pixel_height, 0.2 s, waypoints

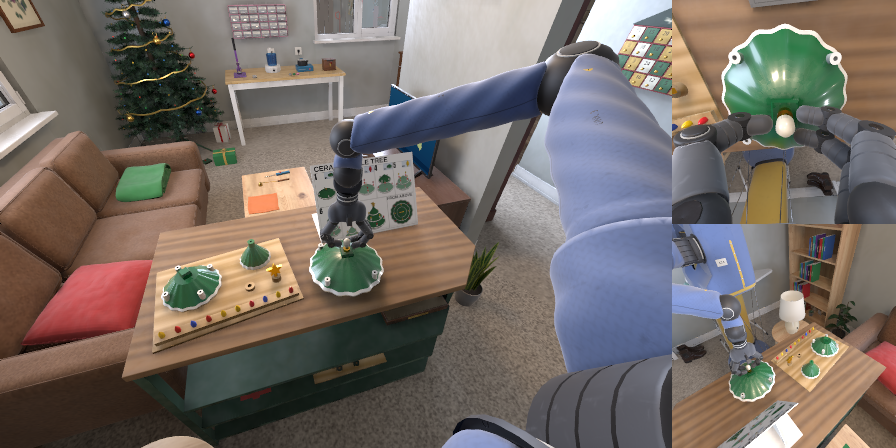R 32 637 642, 1 100 0, 99 -1 12, 26, tips 0 -25 158, 15 23 160, -15 23 160. Camera 780, 0 65 76, 100 0 0

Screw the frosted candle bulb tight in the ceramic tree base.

R345244143500451500501t500499500i500500500m500500500
